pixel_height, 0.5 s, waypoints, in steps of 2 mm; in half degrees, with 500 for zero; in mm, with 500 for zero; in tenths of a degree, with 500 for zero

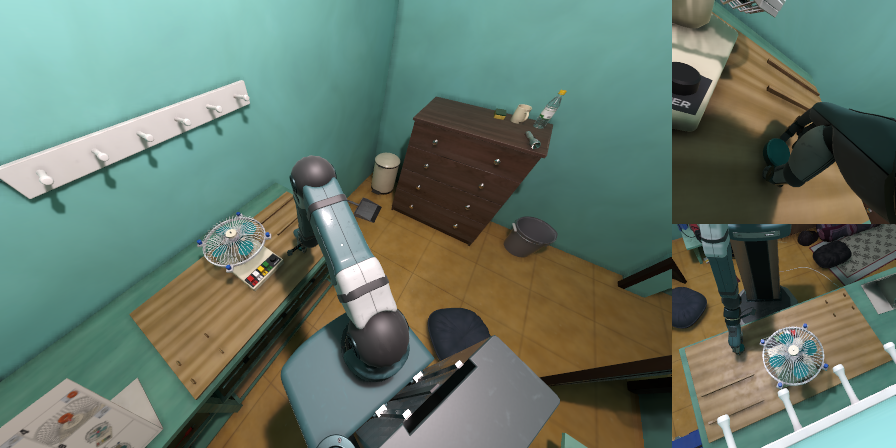R -159 858 590, -2 100 4, -42 -4 90, 30, tips 15 15 124, 15 77 126, 6 44 74. Base. Camera 1666, 0 77 64, 100 0 0

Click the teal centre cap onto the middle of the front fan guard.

R301244404500500500481t500510499i500488498m500500499 B500500500
